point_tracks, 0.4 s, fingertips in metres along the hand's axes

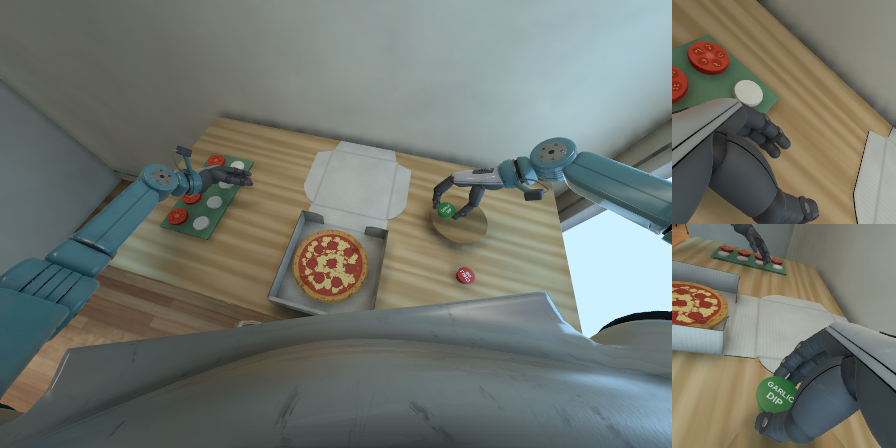R 289 -39 604, -27 71 65, -77 -56 30, 37, tips 15 19 124, 21 72 126, 4 71 125. L -264 -133 688, 90 8 43, 36 43 -83, 60, tips 15 -9 124, 21 -84 125, 4 -84 125. Base. Camera 1415, 0 -47 -88
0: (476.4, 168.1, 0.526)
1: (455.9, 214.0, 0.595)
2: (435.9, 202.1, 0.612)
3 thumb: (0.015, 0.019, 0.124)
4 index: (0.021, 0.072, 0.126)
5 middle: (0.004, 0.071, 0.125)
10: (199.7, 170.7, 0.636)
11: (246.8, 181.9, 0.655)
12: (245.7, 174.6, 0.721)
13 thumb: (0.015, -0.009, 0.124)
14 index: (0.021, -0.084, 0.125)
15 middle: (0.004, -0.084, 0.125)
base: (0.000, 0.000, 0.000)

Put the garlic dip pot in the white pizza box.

0: (439.8, 183.0, 0.506)
1: (430.6, 227.8, 0.576)
2: (413.6, 224.4, 0.581)
3 thumb: (0.015, 0.023, 0.124)
4 index: (0.021, 0.071, 0.125)
5 middle: (0.005, 0.068, 0.125)
10: (199.6, 170.7, 0.636)
11: (246.7, 181.9, 0.655)
12: (245.5, 174.5, 0.721)
13 thumb: (0.015, -0.010, 0.124)
